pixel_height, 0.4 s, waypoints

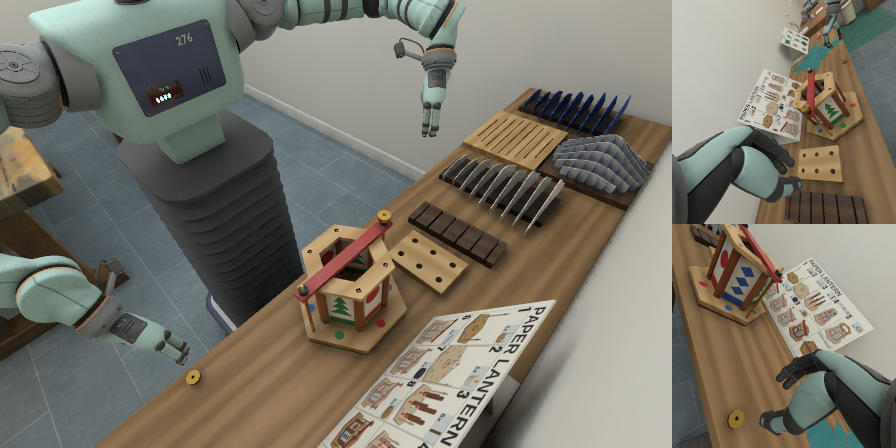R -329 554 227, 0 100 1, 94 0 -35, 39, tips 12 14 105, 20 65 106, 6 66 106. L 166 398 627, 0 100 0, 9 0 100, 13, tips 13 -27 104, 18 -52 106, 4 -52 105. Base. Camera 689, -5 74 67, 100 7 0

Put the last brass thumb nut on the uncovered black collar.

R192376012499502500499t500500500i500500500m500500500 L426127291500500500499t500501500i500500500m500500500 B500500500
